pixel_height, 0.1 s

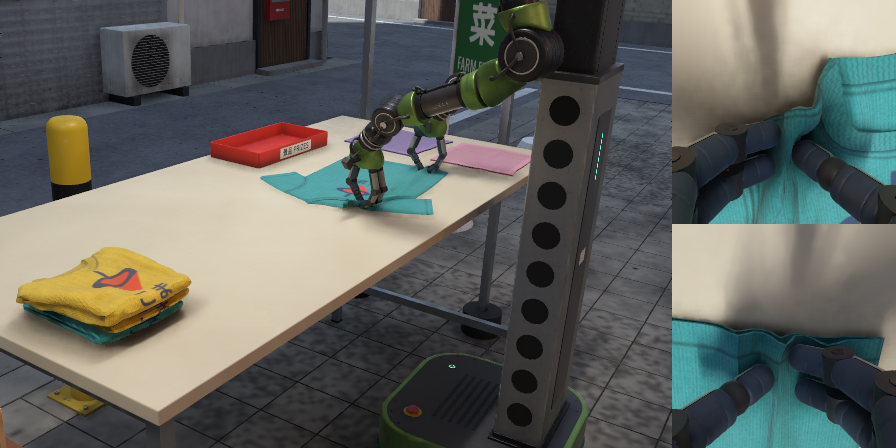R 274 586 2045, -3 100 -4, 96 2 -29, 10, tips 0 -14 144, 12 11 145, -12 13 145. L 94 587 1731, 2 100 5, -71 -2 70, 8, tips 0 14 144, 12 -11 144, -12 -12 145. Base. Camera 603, 1 35 94, 100 -4 0

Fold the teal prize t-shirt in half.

R425167014500500500499t500502500i500501502m500499501 L365201013500500500502t500499500i500498502m500499501 B500500500
